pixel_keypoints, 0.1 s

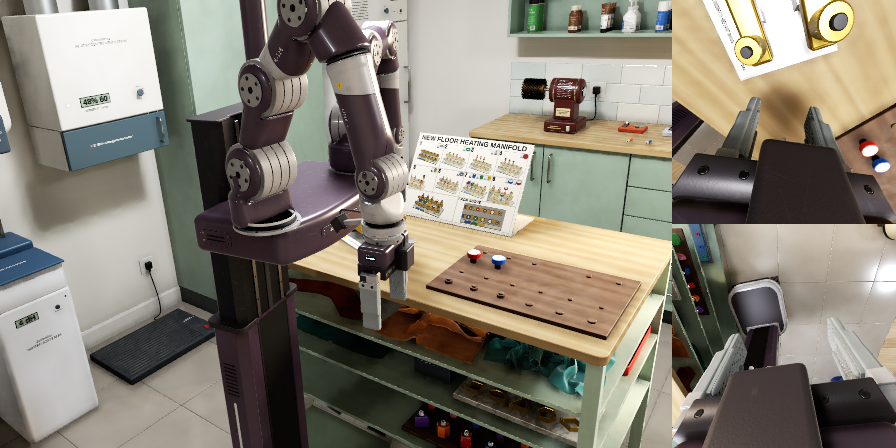R 82 136 974, 6 93 37, -48 35 -81, 94. L 166 -53 1748, 5 91 42, 100 -5 -1, 52. Base. Camera 759, -6 -93 -37

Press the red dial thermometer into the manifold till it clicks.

R546522500562598500534646500 L571424487583481486559483487 B500500500
